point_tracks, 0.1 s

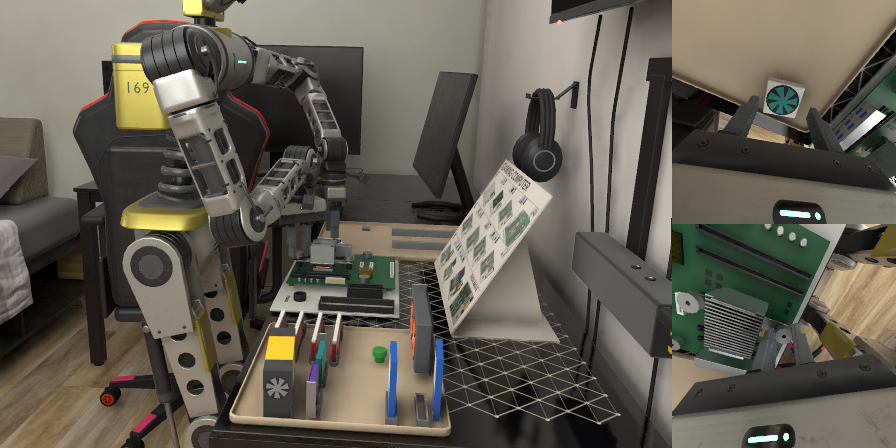R -84 62 1410, -2 97 25, -87 10 -48, 22. L -10 14 1615, -2 97 24, 17 24 -96, 67. Base. Camera 1228, 2 -97 -25
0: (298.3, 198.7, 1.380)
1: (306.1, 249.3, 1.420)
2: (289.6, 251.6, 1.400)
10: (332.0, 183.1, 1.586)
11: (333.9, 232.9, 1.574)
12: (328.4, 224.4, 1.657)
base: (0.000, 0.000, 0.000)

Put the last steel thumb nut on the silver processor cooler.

0: (298.3, 199.2, 1.379)
1: (309.7, 249.8, 1.420)
2: (286.1, 252.2, 1.398)
10: (331.9, 183.0, 1.586)
11: (333.9, 232.9, 1.574)
12: (328.3, 224.4, 1.657)
